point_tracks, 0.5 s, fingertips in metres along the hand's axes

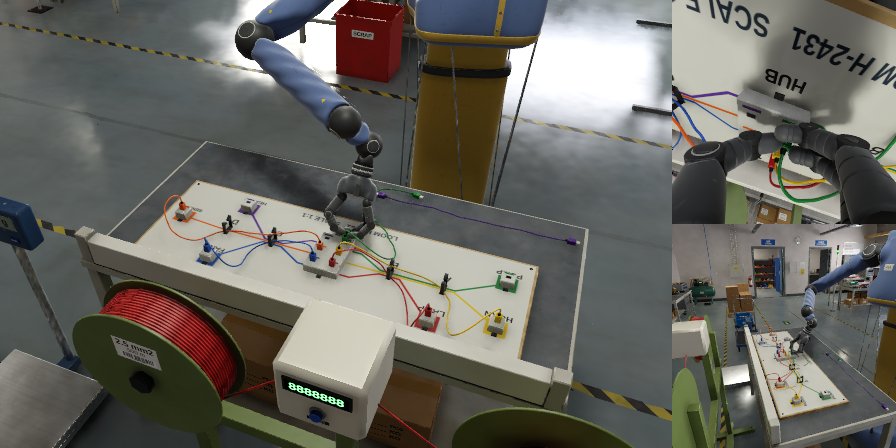R 26 32 1694, -25 95 16, 97 25 0, 0, tips 0 -13 161, 15 -1 156, -15 16 162. Base. Camera 1184, 0 -76 -64
0: (354.8, 193.8, 1.675)
1: (340.6, 233.5, 1.694)
2: (347.4, 235.3, 1.694)
3 thumb: (0.000, -0.013, 0.161)
4 index: (0.015, -0.001, 0.156)
5 middle: (-0.015, 0.016, 0.162)
base: (0.000, 0.000, 0.000)

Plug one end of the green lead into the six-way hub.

0: (354.7, 197.7, 1.682)
1: (340.0, 237.0, 1.701)
2: (346.7, 238.8, 1.702)
3 thumb: (0.000, 0.004, 0.150)
4 index: (0.015, -0.006, 0.153)
5 middle: (-0.015, -0.007, 0.148)
